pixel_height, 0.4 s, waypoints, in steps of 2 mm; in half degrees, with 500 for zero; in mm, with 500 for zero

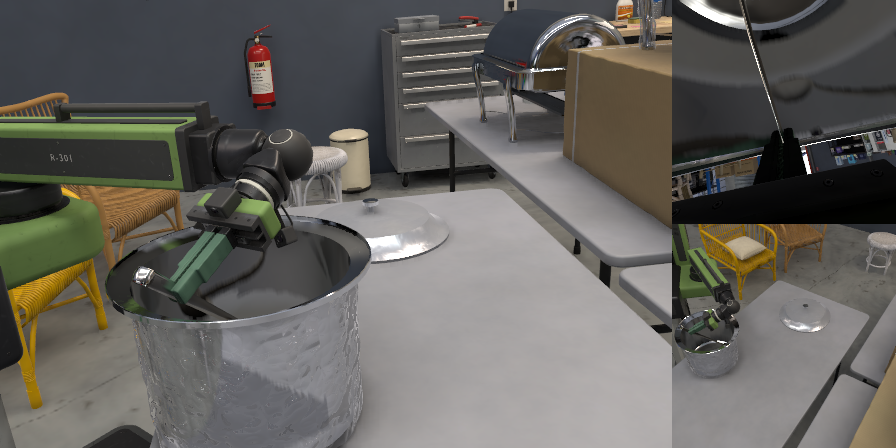R -213 332 722, -50 42 -76, 84 0 -55, 3. Camera 1287, -3 34 94, 100 8 0

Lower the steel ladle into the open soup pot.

R181301469500500500497
